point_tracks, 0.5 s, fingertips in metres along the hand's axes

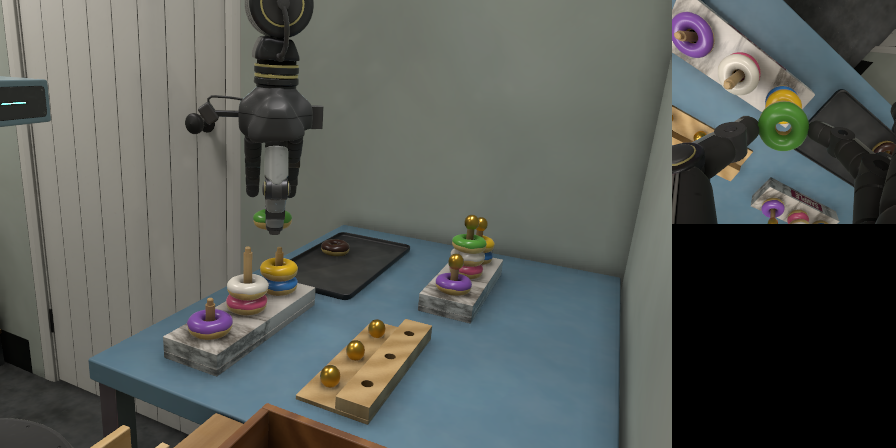R -90 -20 790, -6 94 32, -14 -33 93, 47, tips 0 -37 175, 30 108 169, 0 34 177, -30 108 170. Camera 367, 5 -96 -28
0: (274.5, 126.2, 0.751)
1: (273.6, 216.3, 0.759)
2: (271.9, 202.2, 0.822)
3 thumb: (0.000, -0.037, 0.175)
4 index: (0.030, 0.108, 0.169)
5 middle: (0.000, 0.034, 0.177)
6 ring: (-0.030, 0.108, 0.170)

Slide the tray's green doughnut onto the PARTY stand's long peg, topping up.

0: (248.3, 128.9, 0.687)
1: (246.7, 225.4, 0.702)
2: (248.5, 212.7, 0.751)
3 thumb: (0.000, -0.035, 0.176)
5 middle: (0.000, 0.030, 0.177)
6 ring: (-0.030, 0.107, 0.170)
